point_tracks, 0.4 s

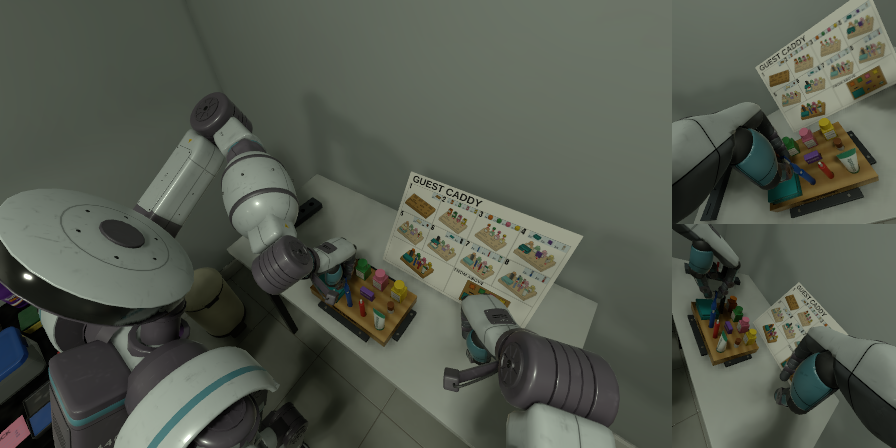R 254 223 569, 14 65 75, 10 -76 64, 4, tips 21 41 153, 24 76 155, 9 54 93. L 19 134 753, 16 62 77, -53 71 -46, 1, tips 21 -41 153, 24 -69 155, 9 -55 80. Camera 1634, -13 -65 -74
0: (484.6, 314.3, 0.480)
1: (471.0, 348.0, 0.561)
2: (468.6, 335.0, 0.577)
3: (0.021, 0.041, 0.153)
4: (0.024, 0.076, 0.155)
5: (0.009, 0.054, 0.093)
10: (335.2, 250.5, 0.660)
11: (340.6, 280.1, 0.748)
12: (344.9, 273.5, 0.757)
13: (0.021, -0.041, 0.153)
14: (0.024, -0.069, 0.155)
15: (0.009, -0.055, 0.080)

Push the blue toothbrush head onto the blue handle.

0: (484.5, 314.2, 0.480)
1: (471.0, 347.9, 0.561)
2: (468.6, 334.9, 0.577)
3: (0.021, 0.040, 0.153)
4: (0.023, 0.076, 0.155)
5: (0.009, 0.054, 0.092)
10: (335.9, 251.1, 0.665)
11: (341.3, 280.3, 0.753)
12: (345.4, 274.0, 0.762)
13: (0.023, -0.055, 0.149)
14: (0.026, -0.056, 0.151)
15: (0.009, -0.055, 0.079)
